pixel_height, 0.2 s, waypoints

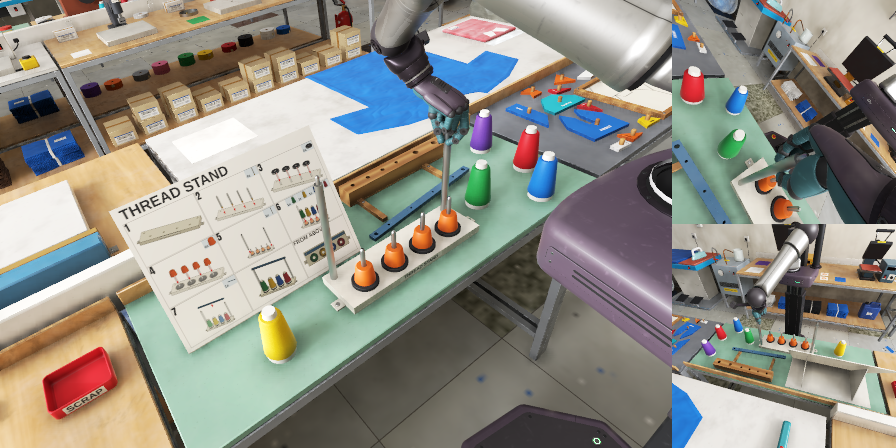R 180 472 811, 0 100 0, 88 0 -47, 5, tips 10 37 124, 24 60 125, 6 54 124, -10 43 56, -22 41 51. Base. Camera 690, -7 64 76, 99 11 0

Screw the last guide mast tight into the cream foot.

R447135220500500500506t499496499i500503499m500506500r500500500l501499500 B500500500
